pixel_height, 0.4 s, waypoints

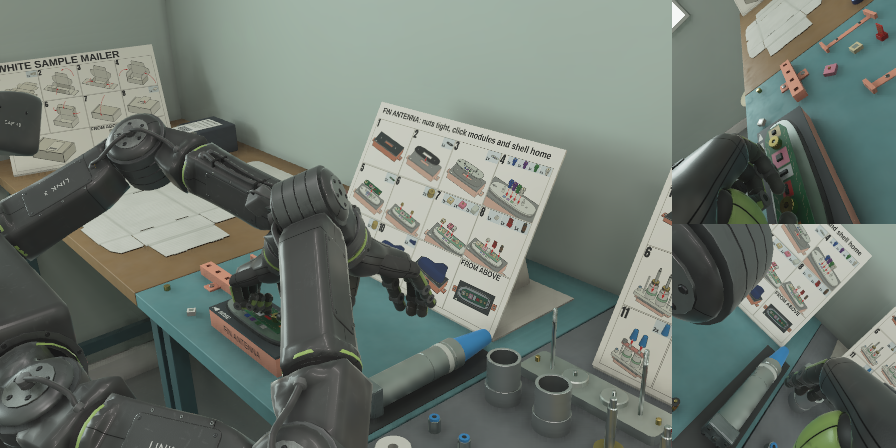R 16 489 824, 0 100 1, 69 -1 73, 96, tips 15 -12 123, 21 106 124, 4 106 125, -13 107 122, -28 104 102. L -128 588 1012, -1 100 2, 68 2 -73, 8, tips 18 -30 107, 18 -63 108, 6 -43 74, -10 -40 66, -21 -39 59. Base. Camera 641, -2 40 92, 100 6 0

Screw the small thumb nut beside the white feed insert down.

R373322152t500500500 L272320053500497501496t500495500i501505500m500500500r500500499l500500500 B500500500
